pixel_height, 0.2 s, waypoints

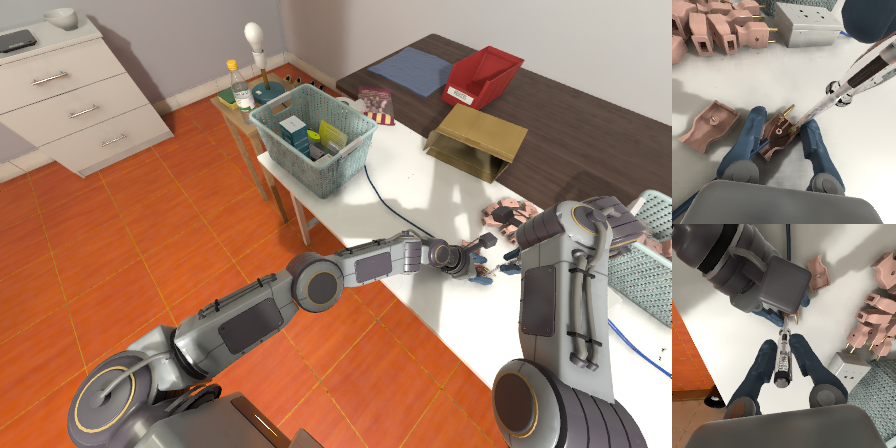R 362 442 161, 3 100 5, 54 -6 84, 12. L 366 543 180, 88 47 -8, -9 0 -100, 38. Base. Camera 558, 0 87 50, 100 0 0

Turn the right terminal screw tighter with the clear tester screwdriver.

R509262115502567504488 L481269014500500500492 B500500500
